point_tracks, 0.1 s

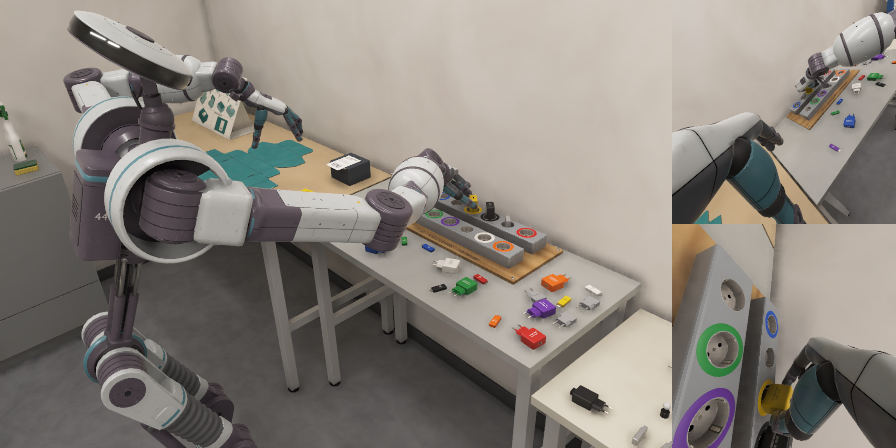R 438 -80 1905, 76 61 22, 13 -48 87, 26, tips 22 25 153, 22 87 155, 8 56 78. L -189 -270 1882, 9 86 50, -96 21 -19, 119, tips 22 14 152, 30 -130 154, 6 -130 154. Base. Camera 1008, -9 -86 -50
0: (443.3, 175.3, 1.878)
1: (470.5, 201.6, 1.885)
2: (469.5, 195.3, 1.925)
3: (0.022, 0.025, 0.153)
4: (0.022, 0.087, 0.155)
5: (0.008, 0.056, 0.078)
10: (270.6, 102.5, 1.822)
11: (254.5, 142.6, 1.869)
12: (297.0, 134.7, 1.896)
13: (0.022, 0.014, 0.152)
14: (0.030, -0.130, 0.154)
15: (0.006, -0.130, 0.154)
base: (0.000, 0.000, 0.000)

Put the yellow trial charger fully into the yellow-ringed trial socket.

0: (443.3, 175.0, 1.878)
1: (470.6, 201.3, 1.885)
2: (469.5, 195.0, 1.925)
4: (0.022, 0.088, 0.155)
10: (270.7, 102.6, 1.823)
11: (254.6, 142.7, 1.869)
12: (297.0, 134.9, 1.896)
